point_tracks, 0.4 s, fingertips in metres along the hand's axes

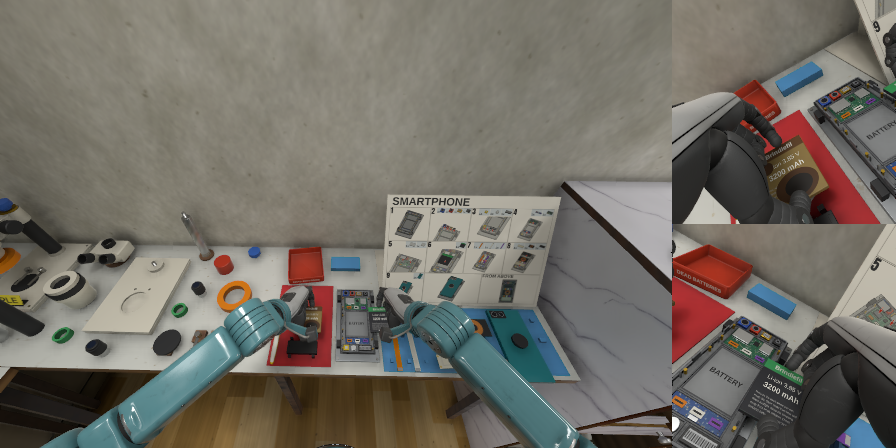R 107 232 622, -31 69 66, 0 -69 72, 36, tips 15 12 112, 15 81 113, 6 45 63. L -59 226 612, 30 70 65, -3 69 -72, 36, tips 15 -12 113, 15 -81 114, 6 -45 63. Base. Camera 646, 0 -72 -70
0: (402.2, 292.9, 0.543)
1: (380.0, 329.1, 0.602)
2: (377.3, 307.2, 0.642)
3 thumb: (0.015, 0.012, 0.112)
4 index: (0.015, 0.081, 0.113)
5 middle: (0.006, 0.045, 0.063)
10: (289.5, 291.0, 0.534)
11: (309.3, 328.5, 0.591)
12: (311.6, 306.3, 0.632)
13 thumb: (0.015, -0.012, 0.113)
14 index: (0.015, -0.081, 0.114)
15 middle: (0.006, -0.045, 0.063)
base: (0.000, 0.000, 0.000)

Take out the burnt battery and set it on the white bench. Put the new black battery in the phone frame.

0: (376.7, 294.6, 0.549)
1: (356.8, 326.9, 0.613)
2: (356.2, 311.0, 0.643)
3 thumb: (0.016, 0.018, 0.111)
4 index: (0.016, 0.076, 0.112)
10: (243.8, 292.6, 0.534)
11: (268.8, 326.8, 0.597)
12: (272.3, 310.5, 0.626)
13 thumb: (0.015, -0.017, 0.112)
14 index: (0.015, -0.077, 0.113)
15 middle: (0.006, -0.045, 0.064)
